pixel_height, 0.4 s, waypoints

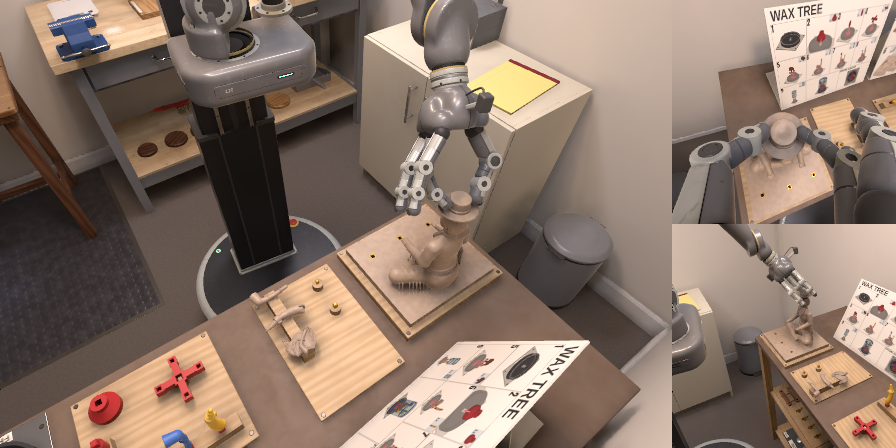R 202 508 493, 12 75 -66, -97 -5 -24, 32, tips 0 -30 176, 30 95 176, 0 26 178, -30 95 176. Camera 774, -1 76 65, 100 1 0

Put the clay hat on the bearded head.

R457196259500500500486t500506499i500500500m500493498r500500500
